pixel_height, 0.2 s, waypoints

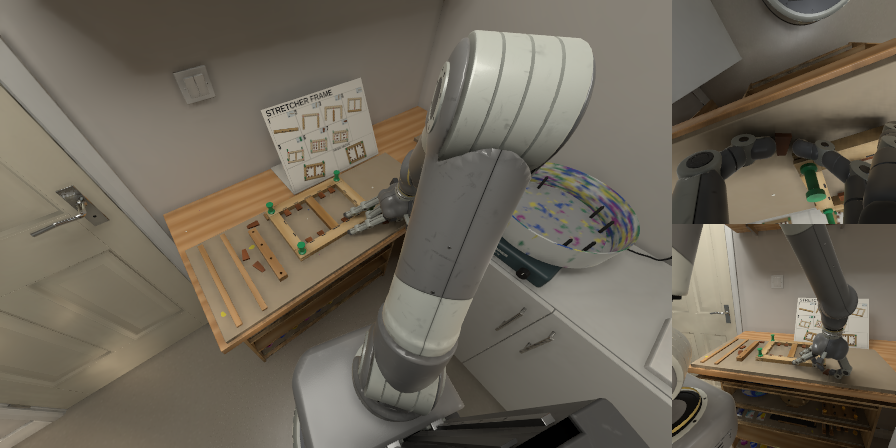R 161 667 554, -15 96 24, -97 -9 -22, 19, tips 0 -22 158, 30 124 158, 0 20 160, -30 124 158. Camera 690, 0 78 63, 100 0 0

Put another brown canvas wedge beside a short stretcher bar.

R384219024500500500494t500503500i500501500m500496500r500500499
